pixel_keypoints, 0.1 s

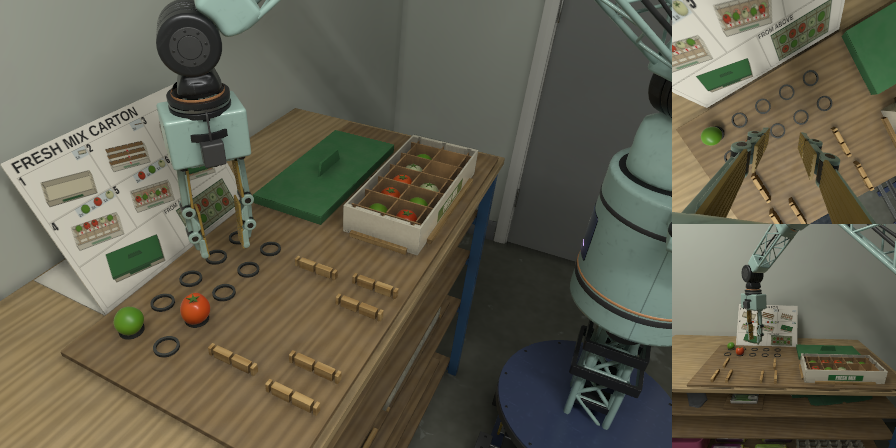R -194 22 942, 2 81 58, 92 -24 30, 57. Base. Camera 695, 1 -82 -58

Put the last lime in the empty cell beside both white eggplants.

R343446469331546469377529471 B500500500
